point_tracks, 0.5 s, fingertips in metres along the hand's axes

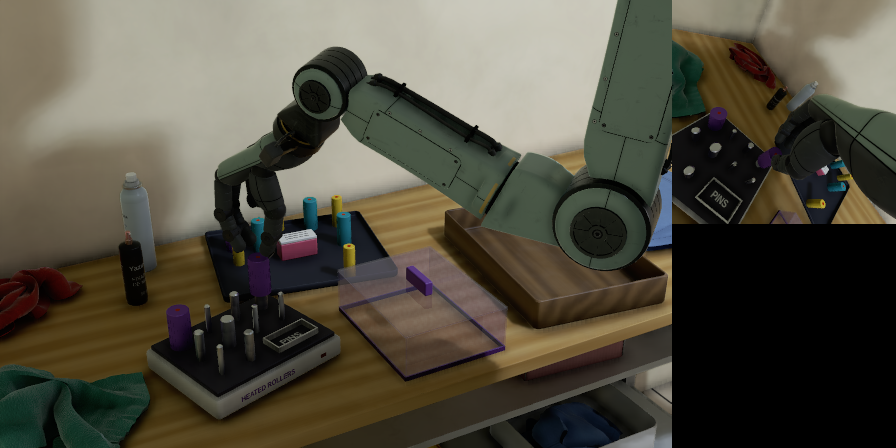R -107 22 1218, 4 90 44, -79 -24 56, 21, tips 20 36 149, 31 75 150, 8 77 150, -13 48 79. Base. Camera 691, -3 -90 -44
0: (247.0, 155.0, 1.165)
1: (265.6, 243.2, 1.206)
2: (242.8, 235.4, 1.229)
3 thumb: (0.020, 0.036, 0.149)
4 index: (0.031, 0.075, 0.150)
5 middle: (0.008, 0.077, 0.150)
6 ring: (-0.013, 0.048, 0.079)
base: (0.000, 0.000, 0.000)

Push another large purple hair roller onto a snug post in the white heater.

0: (246.7, 157.0, 1.167)
1: (260.5, 243.3, 1.212)
2: (247.0, 238.7, 1.226)
3 thumb: (0.019, 0.043, 0.149)
4 index: (0.031, 0.064, 0.150)
5 middle: (0.008, 0.067, 0.150)
6 ring: (-0.013, 0.048, 0.080)
